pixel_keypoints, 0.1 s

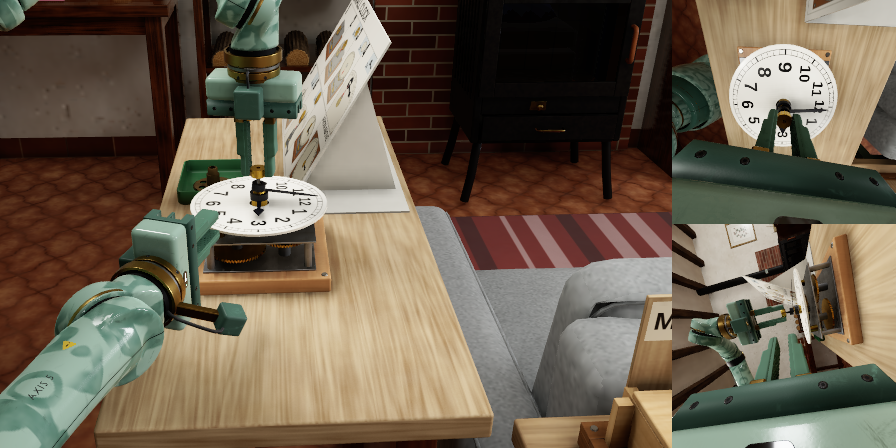R -144 4 855, 26 -44 86, -2 89 46, 14. L -100 -75 990, 0 89 46, 99 6 -10, 19. Base. Camera 1304, 1 -89 -46

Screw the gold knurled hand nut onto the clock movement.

R321586500 L418280501429416502414415500 B500500500
